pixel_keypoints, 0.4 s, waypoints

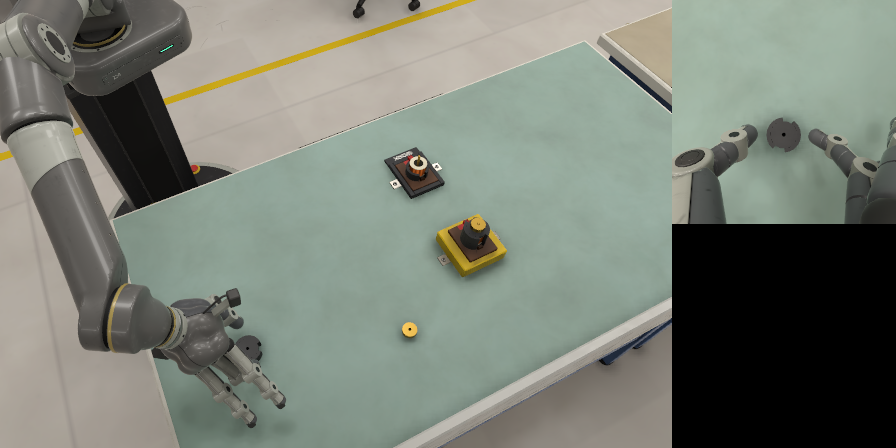R -163 209 899, 43 32 84, 43 75 -50, 64, tips 0 -46 175, 30 124 157, 0 42 177, -30 124 158. Base. Camera 912, -3 -55 -84

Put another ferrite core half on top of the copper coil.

R365671523401655519417714523t500501500i500501499m500501501r500501499 B500500500
